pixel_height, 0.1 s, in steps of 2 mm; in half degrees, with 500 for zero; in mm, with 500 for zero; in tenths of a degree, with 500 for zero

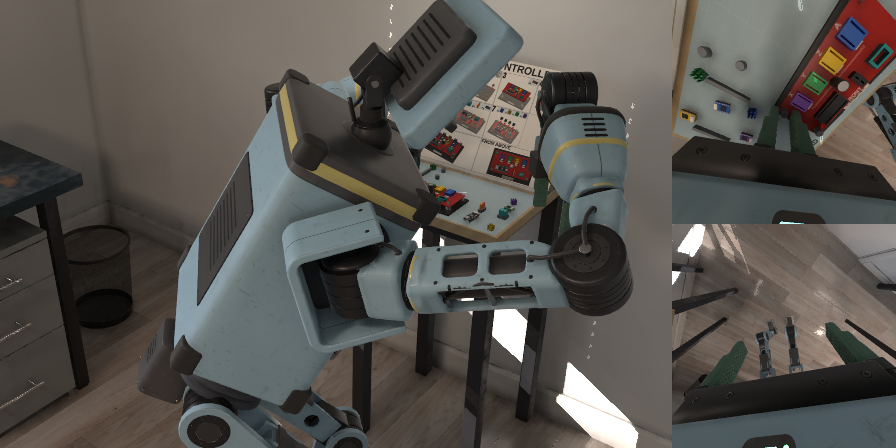R 351 655 1216, 0 100 0, 12 0 -99, 110. L 189 902 1894, 0 100 0, -33 0 -94, 17. Base. Camera 1757, 0 48 88, 100 0 0

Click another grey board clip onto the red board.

R551215551 L415168435 B500500500
